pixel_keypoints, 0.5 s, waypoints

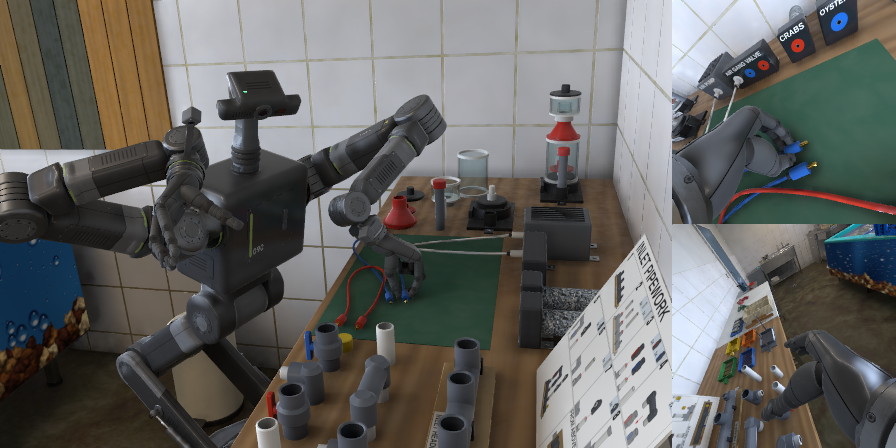R -200 21 1021, 68 62 -40, -70 36 -62, 96, tips 15 -12 123, 21 106 124, 4 106 125, -13 107 122, -28 104 102. L 151 145 1449, 10 95 30, -99 12 -7, 9, tips 15 -32 125, 23 -56 125, 6 -55 124, -10 -40 63, -21 -39 57. Base. Camera 669, -7 -93 -35

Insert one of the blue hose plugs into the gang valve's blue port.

R326449500400498500338541500 L566510497565589498574587497t503471489i497513495m499510495r500499495l500499496 B500500500
